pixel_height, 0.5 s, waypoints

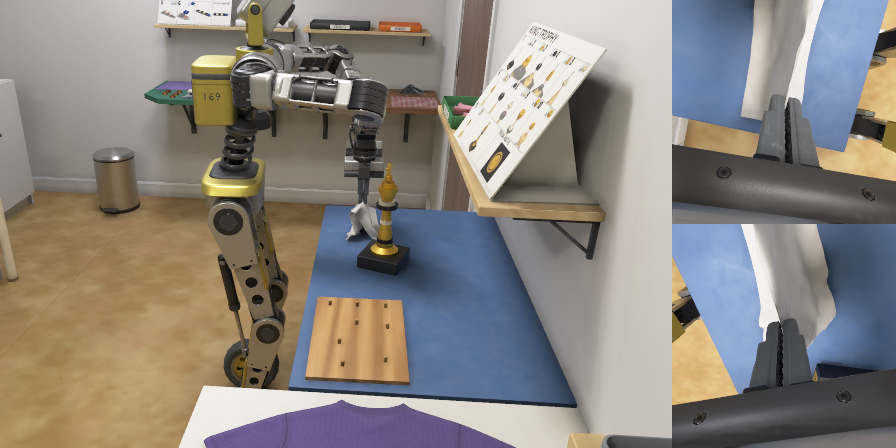R 93 644 1635, 0 100 0, 100 0 -3, 2. L 100 641 1788, -1 91 -41, -100 0 3, 2. Base. Camera 751, 1 41 91, 100 -2 0

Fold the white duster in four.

R370184152500500501501 L370166156500500501501 B500500500
